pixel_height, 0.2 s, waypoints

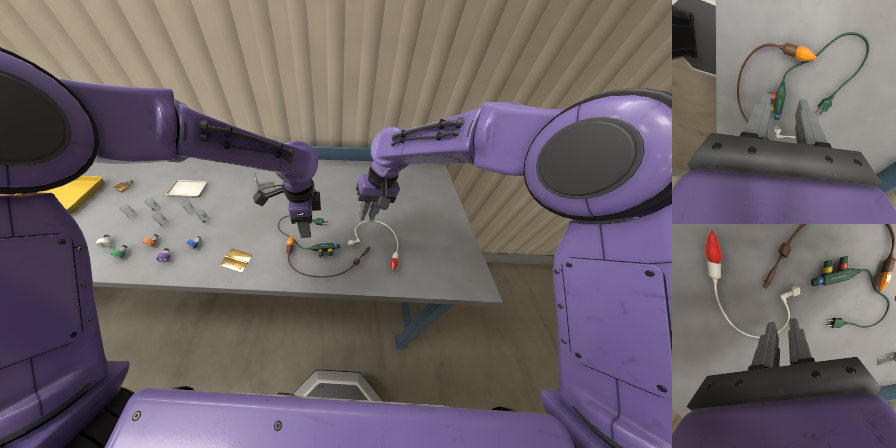R 89 479 422, -16 99 -1, -98 -16 -8, 18. L -83 479 377, 0 100 0, -8 0 100, 36. Camera 594, 0 78 63, 100 0 0

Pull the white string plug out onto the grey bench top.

done
